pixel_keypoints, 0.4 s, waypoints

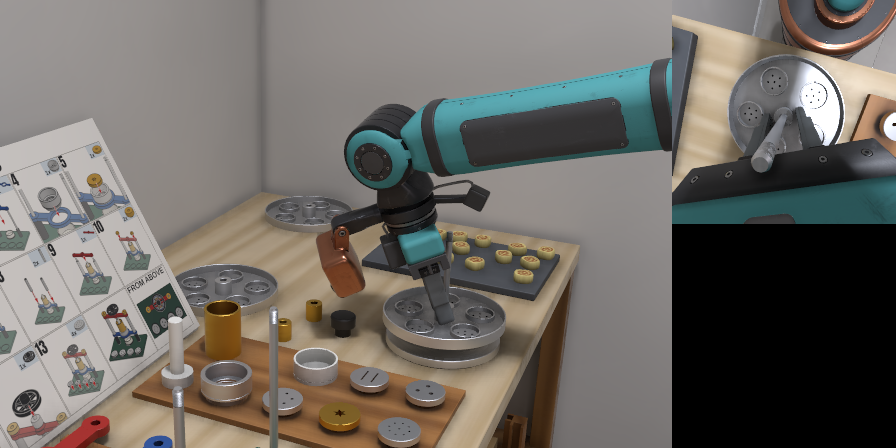R 133 105 1124, 32 88 35, 8 35 -93, 33. Camera 536, 2 -94 -35

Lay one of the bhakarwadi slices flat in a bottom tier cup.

R569470497592582497600608497
